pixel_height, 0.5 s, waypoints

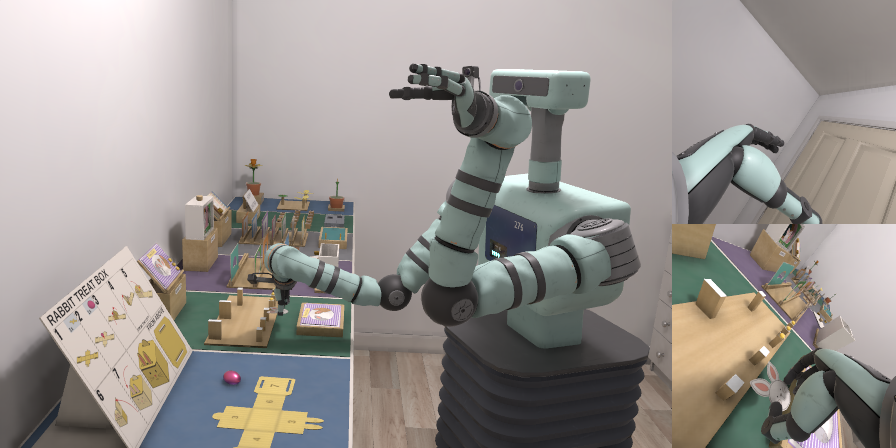R -117 664 1567, 0 100 0, 5 0 100, 16, tips 14 18 91, 14 58 92, 5 36 57. L 94 34 855, -99 -9 -13, -16 33 93, 81, tips 13 10 103, 18 -89 104, 3 -89 105. Base. Camera 709, 1 26 97, 100 -4 0

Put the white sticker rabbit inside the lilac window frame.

R318309040500493500498t500500499i500498499m500500500 L405083676 B500500500
